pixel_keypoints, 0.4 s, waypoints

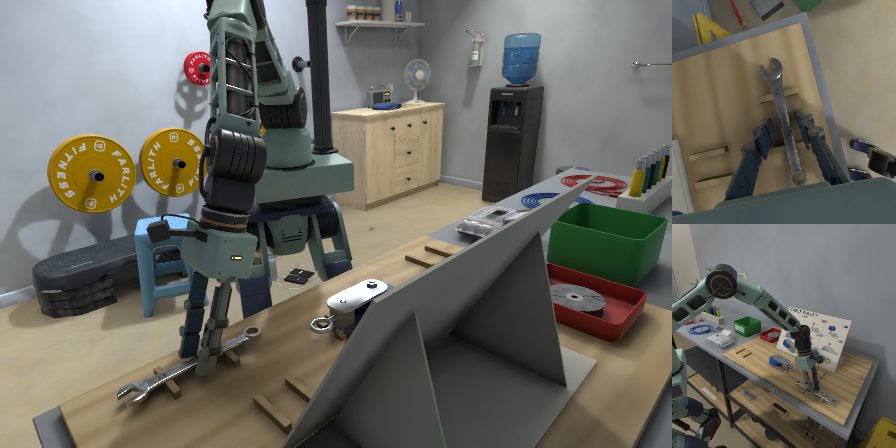R -197 181 621, -22 97 11, -68 -23 69, 41. Base. Camera 424, -4 -94 -35

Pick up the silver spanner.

R379573504374706503354679503 B500500500
